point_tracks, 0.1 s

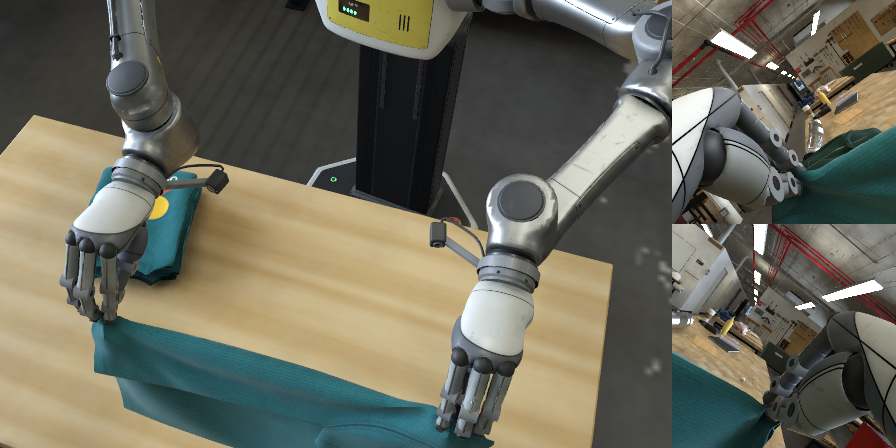R -269 100 818, -21 95 22, -24 16 -96, 0, tips 17 44 134, 25 51 135, 7 53 136, -11 51 131. L 125 204 739, -19 94 28, 25 -23 94, 0, tips 17 -43 135, 27 -56 136, 6 -55 137, -11 -51 131. Base. Camera 1908, 0 -60 -80
0: (118.1, 210.4, 0.793)
1: (107.8, 306.9, 0.828)
2: (98.4, 311.7, 0.809)
3: (0.017, 0.044, 0.134)
4: (0.025, 0.051, 0.135)
5: (0.007, 0.053, 0.136)
6: (-0.011, 0.051, 0.131)
10: (482.5, 313.7, 0.706)
11: (454.7, 412.6, 0.749)
12: (452.9, 421.9, 0.730)
13: (0.017, -0.043, 0.135)
14: (0.027, -0.056, 0.136)
15: (0.006, -0.055, 0.137)
16: (-0.011, -0.051, 0.131)
base: (0.000, 0.000, 0.000)

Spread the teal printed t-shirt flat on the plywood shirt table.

0: (117.7, 209.2, 0.793)
1: (107.6, 305.7, 0.829)
2: (98.0, 310.5, 0.810)
3: (0.022, 0.082, 0.113)
4: (0.018, 0.030, 0.123)
5: (0.005, 0.039, 0.128)
6: (-0.011, 0.051, 0.132)
10: (482.6, 313.4, 0.706)
11: (454.8, 412.3, 0.749)
12: (453.1, 421.6, 0.730)
13: (0.023, -0.085, 0.112)
14: (0.018, -0.030, 0.124)
15: (0.005, -0.040, 0.129)
16: (-0.011, -0.051, 0.132)
